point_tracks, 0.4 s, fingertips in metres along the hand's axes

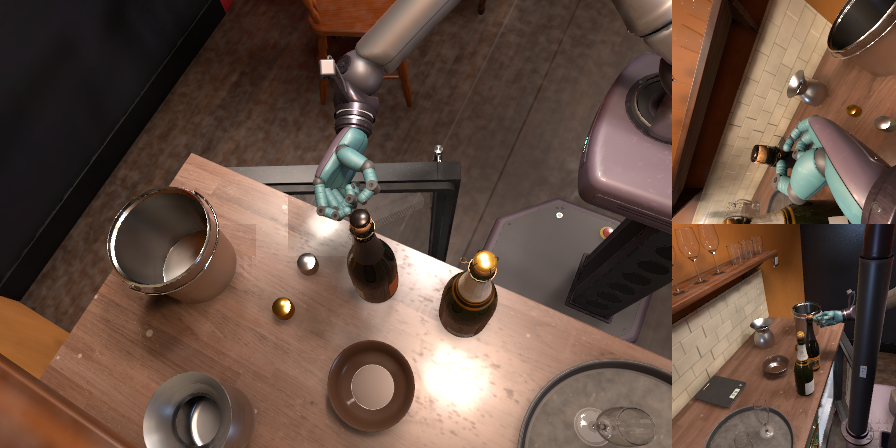R 33 -18 720, 43 78 -46, -77 58 25, 6, tips 18 32 107, 18 62 108, 6 44 74, -10 40 66, -21 39 60. Camera 1855, -14 -38 -92
0: (323.0, 151.9, 0.775)
1: (365.2, 205.4, 0.716)
2: (351.1, 216.0, 0.723)
3 thumb: (0.018, 0.032, 0.107)
4 index: (0.018, 0.062, 0.108)
5 middle: (0.006, 0.044, 0.074)
6 ring: (-0.010, 0.040, 0.066)
7 little: (-0.021, 0.039, 0.060)

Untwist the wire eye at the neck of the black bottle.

0: (334.6, 155.1, 0.779)
1: (361.3, 208.6, 0.703)
2: (358.9, 219.5, 0.724)
5 middle: (0.006, 0.043, 0.073)
